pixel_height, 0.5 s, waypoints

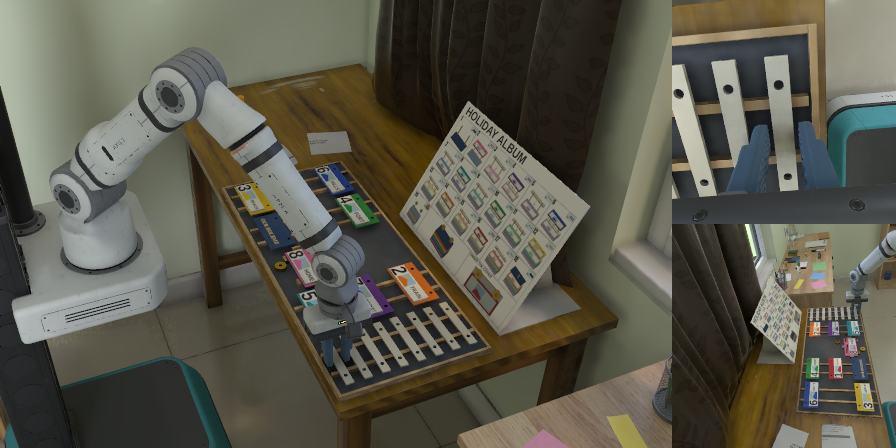R 10 1082 1035, 0 100 0, -92 0 -40, 22. Camera 1112, 0 60 80, 100 -1 0

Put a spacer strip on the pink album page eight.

R336355031500500500478
